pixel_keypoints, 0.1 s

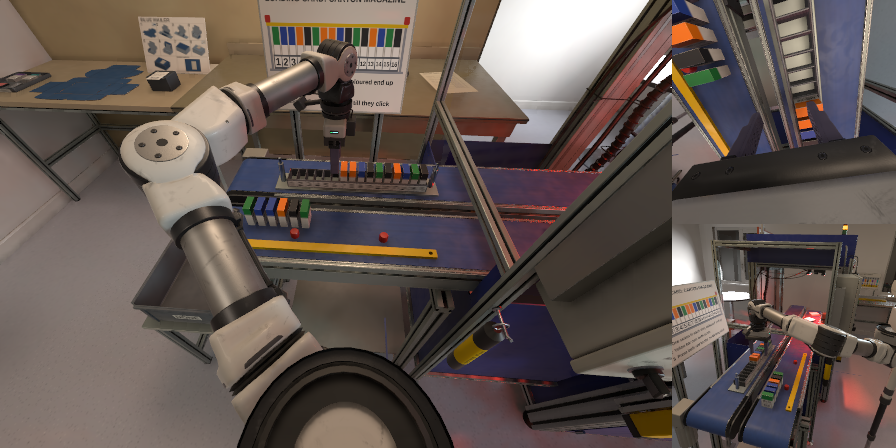R -1 -164 658, -1 68 74, 7 -73 68, 62. Base. Camera 1394, 0 -66 -75

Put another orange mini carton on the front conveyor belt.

R507332541505412539506386535
